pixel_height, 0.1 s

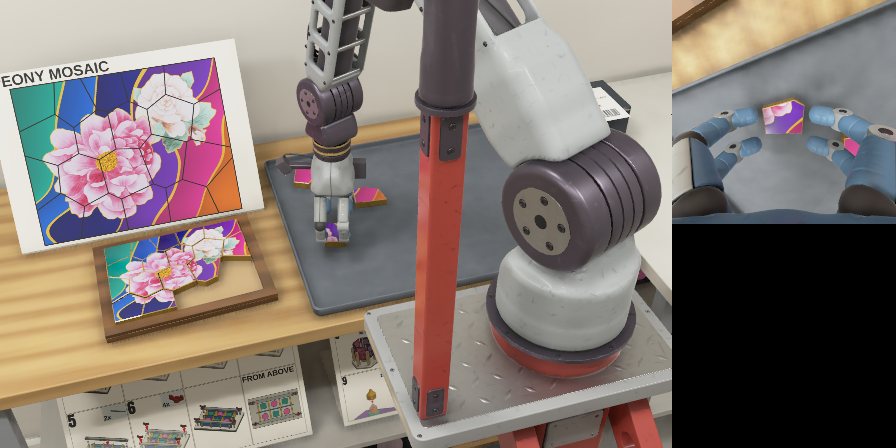R -34 871 1071, 0 100 0, 7 0 100, 51, tips 18 -33 133, 18 33 133, -18 33 132, -18 -34 132. Base. Camera 903, -2 63 78, 100 4 0

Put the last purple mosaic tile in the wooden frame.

R334226030500500500501t500499499i500500500m500500500r500500500 B500500500
